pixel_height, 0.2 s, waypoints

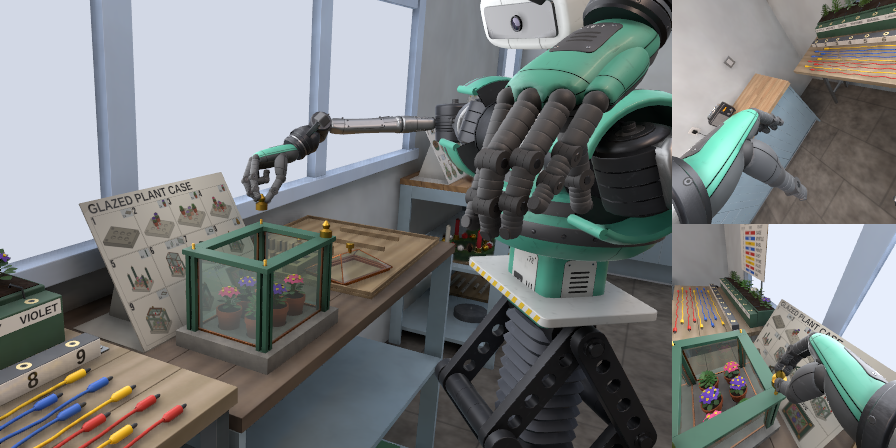R -144 295 1283, -9 85 -52, -95 -23 -21, 8, tips 13 34 124, 23 57 125, 6 57 125, -10 43 56, -22 41 51. L 151 99 438, 0 100 -1, 82 0 58, 96, tips 15 12 123, 21 -106 124, 4 -106 125, -13 -107 122, -28 -104 102. Base. Camera 550, 1 26 96, 100 -5 0

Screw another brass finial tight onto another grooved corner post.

R261197249500500500492t502513496i499494497m500496498r500500500l500500500 L534206450 B500500500
